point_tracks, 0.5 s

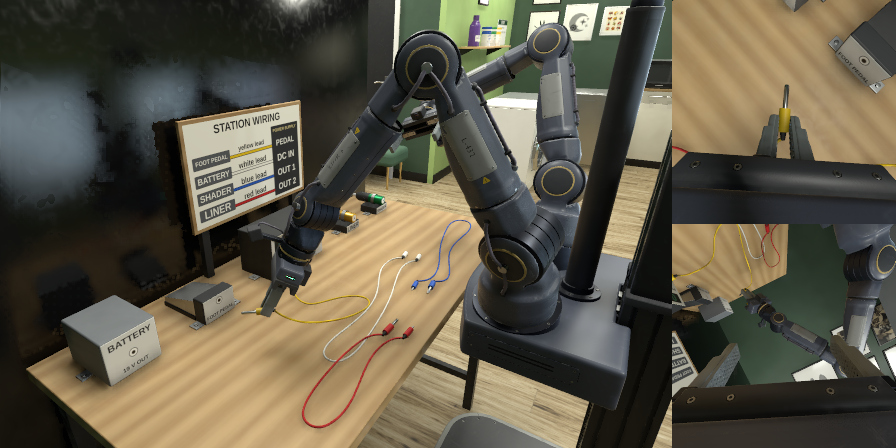R 196 -208 1070, -40 63 -67, 78 -14 -60, 110. L -137 165 842, -44 85 29, -14 -39 91, 12. Base. Camera 1398, -1 -92 -39
0: (424.8, 118.9, 1.150)
1: (390.4, 147.3, 1.109)
2: (436.4, 133.9, 1.031)
10: (291.3, 256.3, 0.807)
11: (266.4, 301.5, 0.857)
12: (266.2, 310.7, 0.827)
base: (0.000, 0.000, 0.000)

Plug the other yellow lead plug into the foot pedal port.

0: (424.9, 118.9, 1.150)
1: (390.4, 147.2, 1.109)
2: (436.5, 133.9, 1.030)
10: (272.5, 263.6, 0.820)
11: (256.1, 301.3, 0.891)
12: (250.6, 306.3, 0.874)
